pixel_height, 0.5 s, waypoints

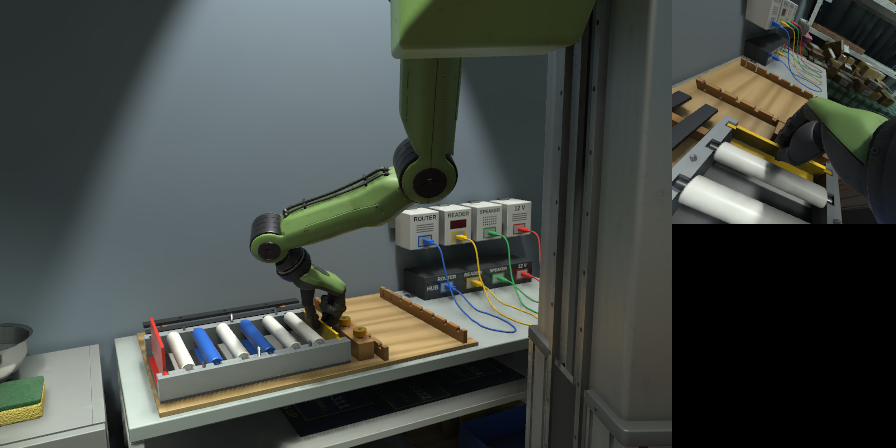R -39 378 1036, -5 98 18, 91 -3 41, 3, tips 15 38 125, 23 55 126, 6 56 125, -10 44 55. Base. Camera 437, 0 18 98, 100 3 0

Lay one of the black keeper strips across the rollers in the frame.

R320317066500500499512t500494499i500506500m500506500r500497506 B500500500
